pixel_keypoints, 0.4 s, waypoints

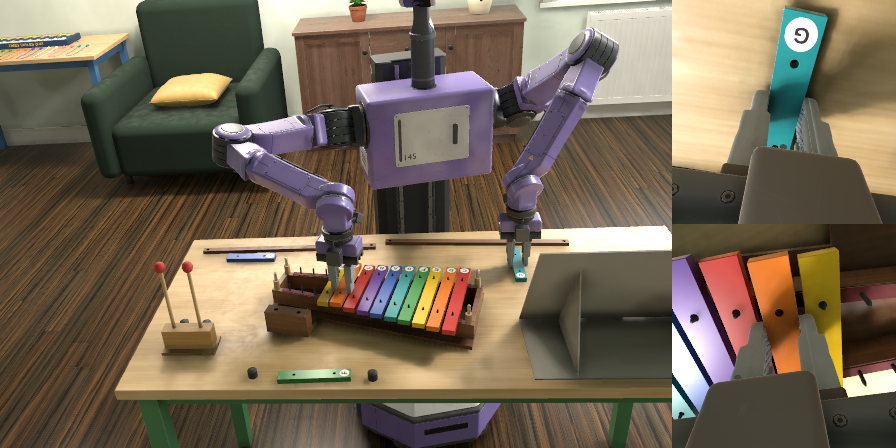R 15 139 1493, 8 88 48, -95 -8 31, 25. L 451 89 1633, 8 87 48, -99 2 12, 25. Base. Camera 913, -8 -87 -48

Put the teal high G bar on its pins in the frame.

R502522500518591499493587501 L682489500672552500686552500 B500500500
